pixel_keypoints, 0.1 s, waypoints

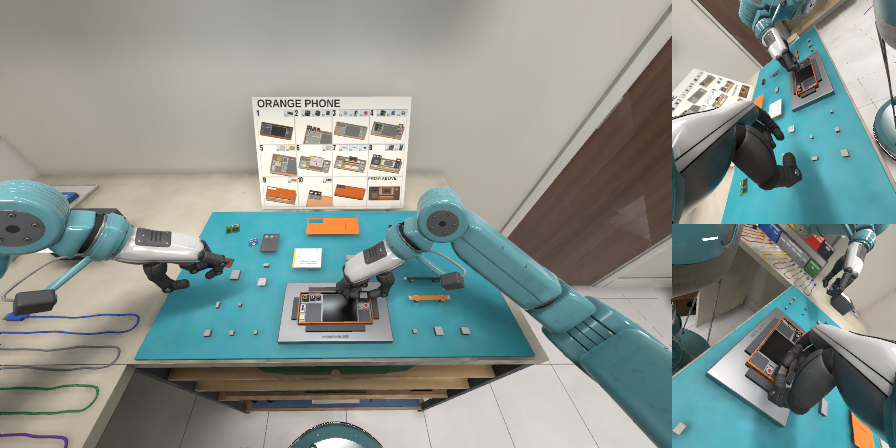R 53 145 459, 1 76 65, -100 2 -1, 8, tips 18 31 106, 18 62 108, 7 44 67. L -246 104 416, 0 70 72, -90 31 -30, 14, tips 17 -27 107, 17 -67 108, 6 -43 74. Base. Head 0 46. Camera 467, 0 -70 -72

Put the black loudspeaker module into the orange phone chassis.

R530547500531606500520607500t500501499i500497499m500500500 L328520500352591498376578502t500500500i500500500m500500500 B500500500
